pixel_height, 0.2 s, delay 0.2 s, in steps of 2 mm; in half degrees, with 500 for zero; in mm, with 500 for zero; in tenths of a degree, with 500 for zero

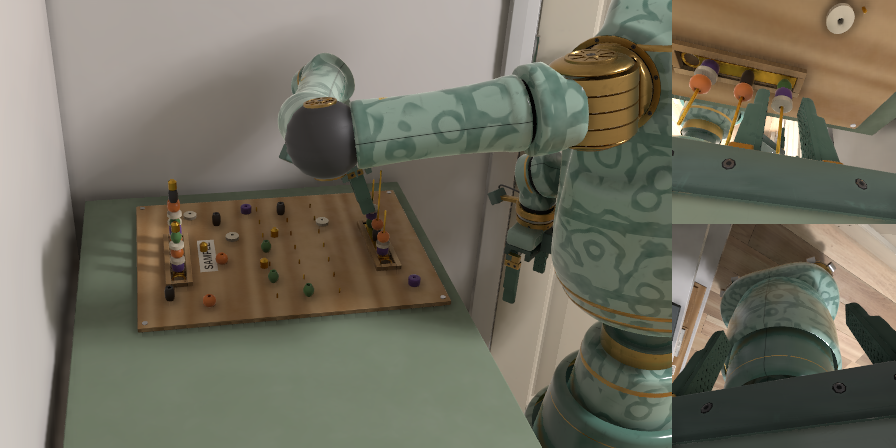R 360 868 1314, 0 100 0, 59 0 81, 110. L 67 679 1245, 34 94 7, -19 0 98, 29. Base. Camera 1583, 2 50 86, 100 -3 0

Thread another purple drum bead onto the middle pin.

R524279358 L355218455500500500500 B500500500
